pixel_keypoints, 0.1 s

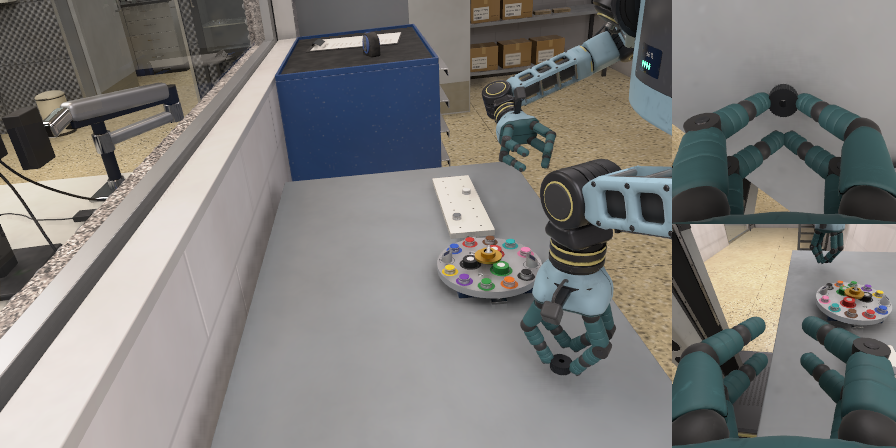R 394 -133 1069, 10 68 -73, -99 13 -1, 30, tips 19 -23 131, 19 23 131, -19 23 131, -19 -23 131. L 293 162 686, 11 88 46, -78 -21 59, 19, tips 18 17 130, 19 -18 131, -19 -6 127, -19 6 127. Base. Camera 531, -11 -88 -46

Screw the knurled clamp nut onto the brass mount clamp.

R675350500706397500684401500t500500500i500500500m500500500r500500500 L713517567698629552716635570t500494499i500511497m500498501r500502501 B500500500
